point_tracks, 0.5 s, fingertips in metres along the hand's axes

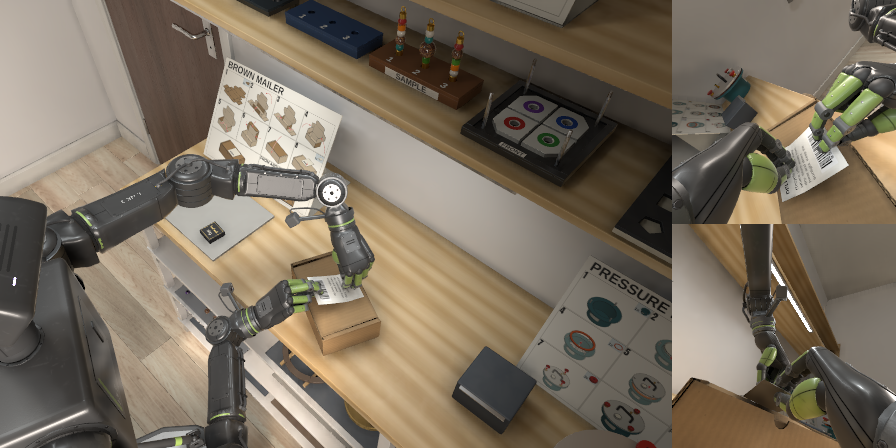R -44 146 1168, 90 -9 43, 28 -63 -73, 0, tips 15 40 124, 24 50 125, 6 51 125, -10 43 56, -22 42 51. L 25 131 1197, 0 66 75, -45 -67 59, 0, tips 15 -46 122, 23 -51 125, 6 -48 124, -10 -41 60, -22 -40 54. Base. Camera 1876, 0 -66 -75
0: (263.1, 297.2, 1.116)
1: (313.8, 291.4, 1.175)
2: (316.1, 286.6, 1.161)
3 thumb: (0.015, 0.040, 0.124)
4 index: (0.024, 0.050, 0.125)
5 middle: (0.006, 0.051, 0.125)
6 ring: (-0.010, 0.043, 0.056)
7 little: (-0.022, 0.042, 0.051)
10: (346.9, 247.9, 1.107)
11: (343.8, 277.8, 1.203)
12: (347.9, 284.2, 1.191)
13 thumb: (0.015, -0.046, 0.122)
14 index: (0.023, -0.051, 0.125)
15 middle: (0.006, -0.048, 0.124)
16 ring: (-0.010, -0.041, 0.060)
17 little: (-0.022, -0.040, 0.054)
base: (0.000, 0.000, 0.000)

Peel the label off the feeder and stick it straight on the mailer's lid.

0: (266.0, 291.5, 1.105)
1: (314.0, 291.5, 1.175)
2: (317.6, 286.5, 1.162)
3 thumb: (0.015, 0.051, 0.120)
4 index: (0.022, 0.044, 0.123)
5 middle: (0.005, 0.046, 0.122)
6 ring: (-0.010, 0.042, 0.056)
7 little: (-0.021, 0.041, 0.051)
10: (340.4, 254.0, 1.114)
11: (337.9, 283.3, 1.210)
12: (341.9, 289.8, 1.198)
13 thumb: (0.019, -0.075, 0.106)
14 index: (0.019, -0.035, 0.118)
15 middle: (0.004, -0.035, 0.116)
16 ring: (-0.010, -0.043, 0.057)
17 little: (-0.022, -0.042, 0.052)
